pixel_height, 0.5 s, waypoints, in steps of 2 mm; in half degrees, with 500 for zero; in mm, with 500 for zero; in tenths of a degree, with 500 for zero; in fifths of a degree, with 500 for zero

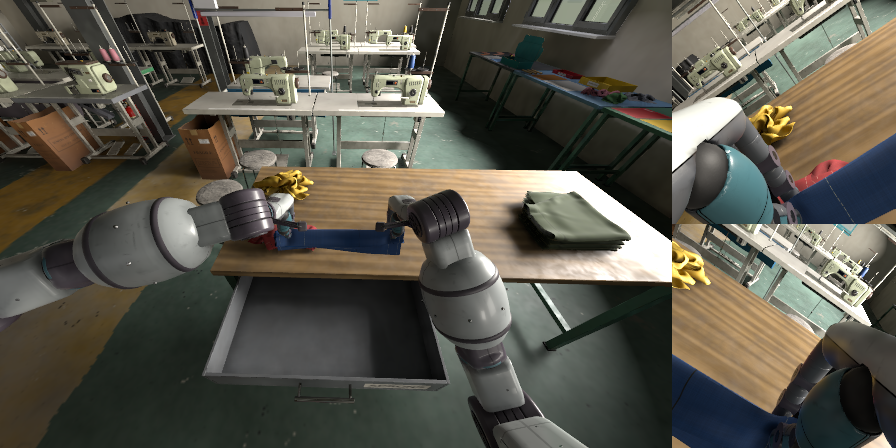R 169 481 454, 1 99 17, 2 -17 99, 0, tips 20 47 153, 28 67 154, 6 68 154. L -142 481 463, 0 98 18, -2 18 -98, 0, tips 22 -42 153, 30 -63 155, 7 -62 154. Base. Head 0 45. Camera 1470, 0 71 71, 100 0 0

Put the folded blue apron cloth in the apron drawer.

R392230494500500500500t506537482i501478490m500489495 L287227495500500500500t505461483i499527487m500513493 B487528499
